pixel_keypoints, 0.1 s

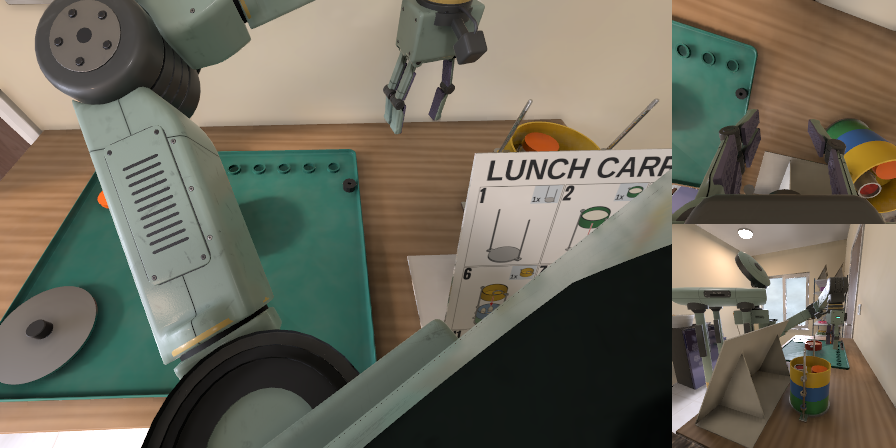R 127 -177 460, 0 57 82, 95 -25 17, 62. Base. Head -33 55. Camera 437, 0 -57 -82

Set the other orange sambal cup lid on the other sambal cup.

R555220514518350510566336512 B500500500
